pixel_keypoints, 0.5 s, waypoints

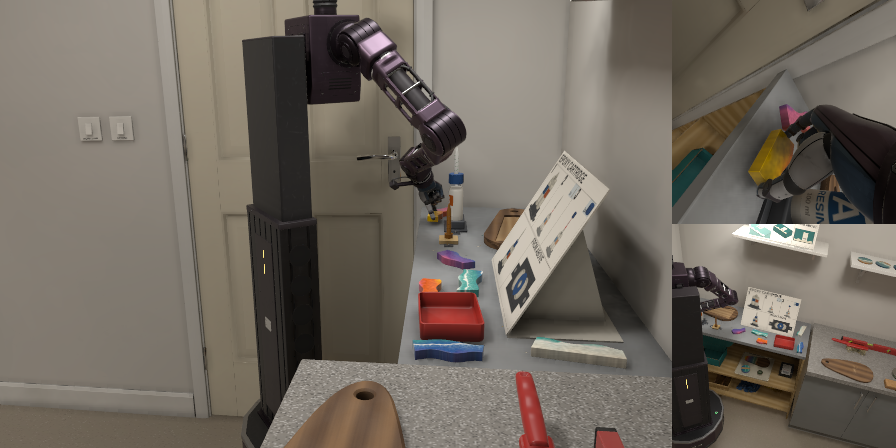R 290 -33 1843, 36 92 16, 24 -26 94, 42, tips 13 2 105, 13 76 106, 5 37 53, -8 35 48, -18 35 43. Base. Camera 1330, -3 -97 -26

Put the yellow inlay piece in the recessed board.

R586391515593451517597446508t500512501i501488501m500500500r499501499l501499501 B500500500
